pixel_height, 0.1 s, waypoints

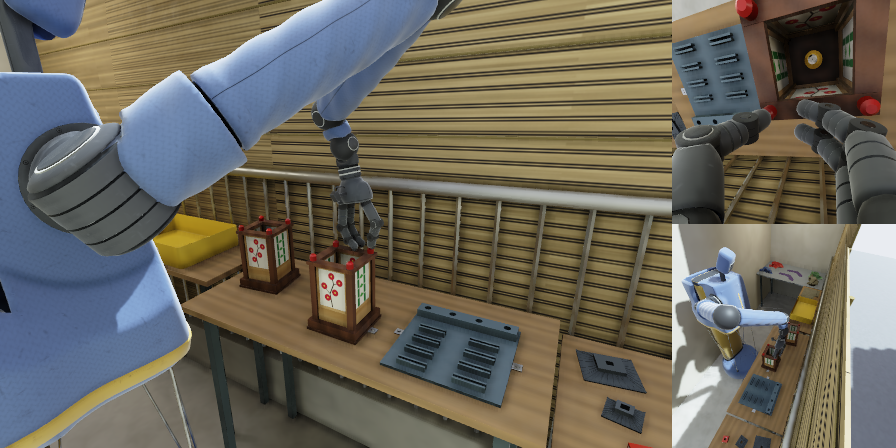R 61 371 971, 17 97 -16, -69 23 69, 28, tips 0 -26 176, 15 24 178, -15 24 178. Base. Camera 595, -1 31 95, 100 4 0

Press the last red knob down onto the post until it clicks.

R363247206501500501499t500502502i500500500m500500500 B500500500
